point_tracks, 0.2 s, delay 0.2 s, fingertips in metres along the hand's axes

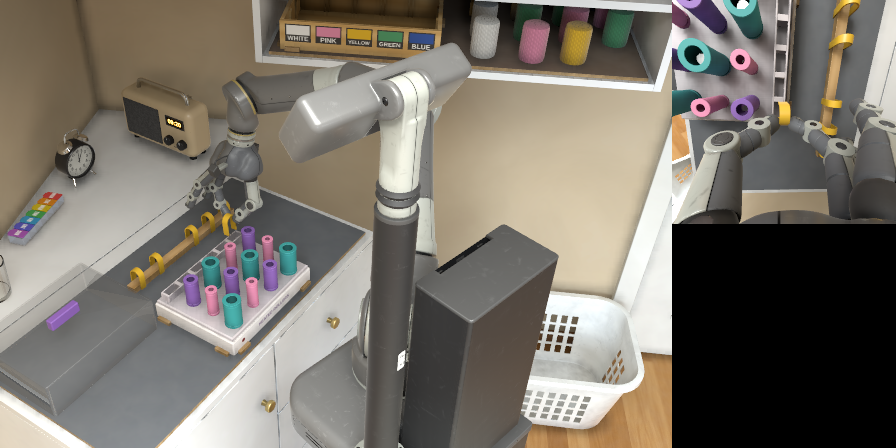R -234 -27 1714, -17 85 50, -85 -39 37, 9, tips 0 -17 175, 30 94 177, 0 15 177, -30 95 176. Base. Camera 1986, 1 -78 -62
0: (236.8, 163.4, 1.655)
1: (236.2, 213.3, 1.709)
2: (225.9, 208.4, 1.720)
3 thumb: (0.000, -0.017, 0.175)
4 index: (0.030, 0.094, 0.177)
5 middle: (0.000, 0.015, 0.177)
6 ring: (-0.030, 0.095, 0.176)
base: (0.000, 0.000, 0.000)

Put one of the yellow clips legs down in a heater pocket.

0: (240.7, 166.2, 1.660)
1: (238.5, 215.2, 1.716)
2: (231.6, 211.7, 1.724)
3 thumb: (0.000, -0.010, 0.173)
4 index: (0.030, 0.095, 0.177)
5 middle: (0.000, 0.004, 0.173)
6 ring: (-0.030, 0.095, 0.177)
